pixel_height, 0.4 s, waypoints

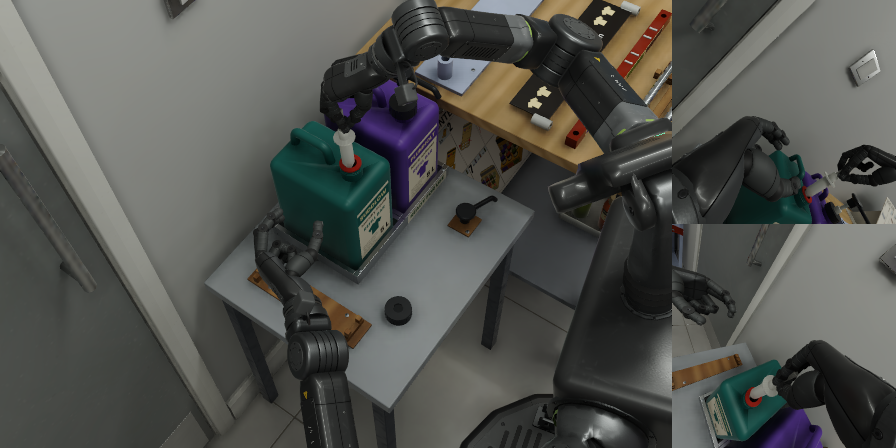R -69 1026 876, -8 100 2, -100 -8 4, 0, tips 13 44 122, 23 49 125, 6 52 124, -10 43 56, -22 42 51. L -152 1071 714, 33 0 94, 94 0 -33, 50, tips 15 -14 124, 24 -79 126, 6 -80 126, -10 -40 66, -21 -39 60. Base. Camera 1397, -7 83 55, 100 8 0

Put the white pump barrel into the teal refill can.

R349121371502500504500t503506498i499496498m500499499r500500500l501500500 L296222325500500500501t500500500i500500500m500500500r500500500l500500500 B500500500
